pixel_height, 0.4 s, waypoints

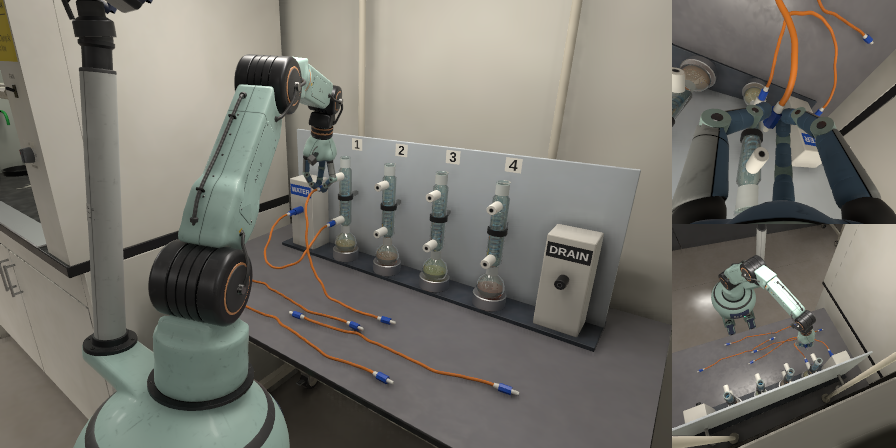R -57 343 1228, -11 97 20, -73 -21 65, 6, tips 0 -24 145, 4 1 146, -5 2 147. Base. Camera 629, 0 35 94, 100 1 0

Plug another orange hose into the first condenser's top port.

R318177301500505501539t500534480i460478453m541478451 B500500500
